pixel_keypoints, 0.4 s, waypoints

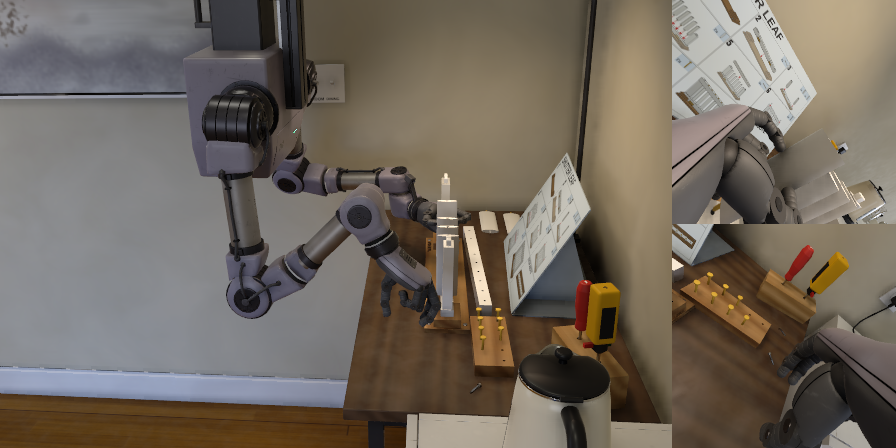R 132 170 1430, -11 93 35, 98 16 -14, 54, tips 15 12 124, 24 81 126, 5 81 125, -11 40 66, -27 38 59. L 267 2 1826, -10 34 -93, -99 -8 7, 25, tips 14 -20 108, 23 -75 109, 5 -45 63, -12 -43 56, -28 -40 51. Base. Camera 853, -3 -93 -37

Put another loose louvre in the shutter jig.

R577546500551627500586637500t500500500i500500500m500500500r500500499l500500500 L607477499602501499615502499t503493499i499508498m500500500r500500501l500501501
